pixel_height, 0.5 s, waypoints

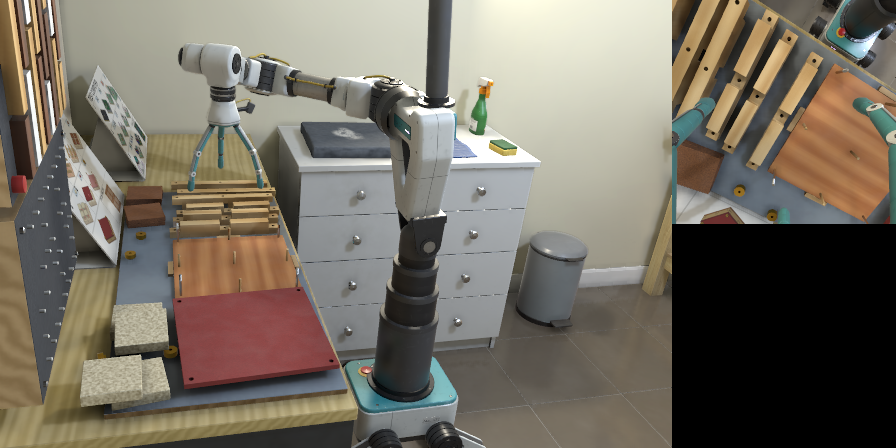R -238 613 1521, 1 100 0, 25 0 -97, 175, tips 0 -96 200, 83 48 200, -83 48 200. Base. Camera 784, 3 43 90, 100 -7 0

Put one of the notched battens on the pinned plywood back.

R224190137499500501500t500501500i500500500m500500500 B500500500
